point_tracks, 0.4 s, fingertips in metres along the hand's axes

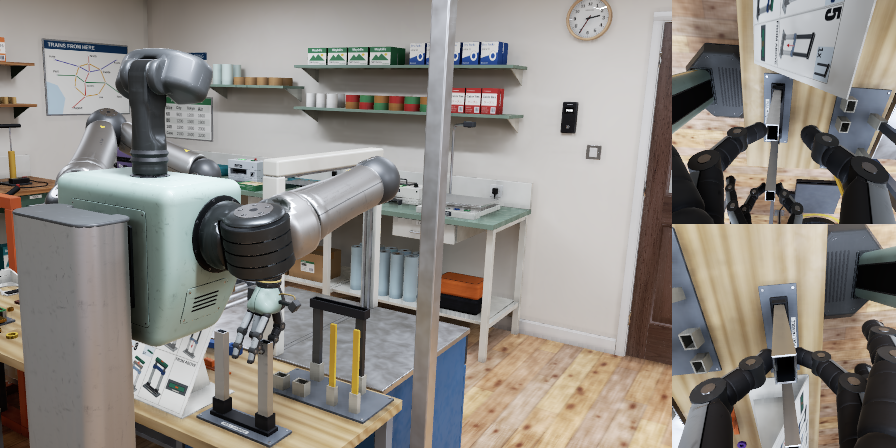R -164 285 1534, -6 99 16, -56 10 -82, 13, tips 0 -16 144, 23 78 145, 0 15 146, -23 78 145. L -308 183 1631, -2 98 20, 57 -15 81, 32, tips 0 25 145, 23 -103 129, 0 -24 147, -23 -102 129. Base. Camera 814, 2 -98 -20
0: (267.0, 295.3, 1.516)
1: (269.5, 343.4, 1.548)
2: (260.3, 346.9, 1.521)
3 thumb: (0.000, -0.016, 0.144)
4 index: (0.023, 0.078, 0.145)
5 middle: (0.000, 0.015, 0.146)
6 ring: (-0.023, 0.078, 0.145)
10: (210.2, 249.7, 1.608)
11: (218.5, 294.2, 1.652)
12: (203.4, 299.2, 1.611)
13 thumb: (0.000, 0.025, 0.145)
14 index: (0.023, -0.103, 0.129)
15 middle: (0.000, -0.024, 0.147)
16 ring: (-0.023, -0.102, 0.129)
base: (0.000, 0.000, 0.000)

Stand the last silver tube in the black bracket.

0: (266.9, 297.6, 1.516)
1: (267.6, 346.3, 1.543)
2: (262.1, 348.4, 1.526)
3 thumb: (0.000, 0.011, 0.129)
5 middle: (0.000, -0.027, 0.118)
10: (210.2, 249.7, 1.608)
11: (218.4, 294.2, 1.652)
12: (203.4, 299.2, 1.610)
base: (0.000, 0.000, -0.001)
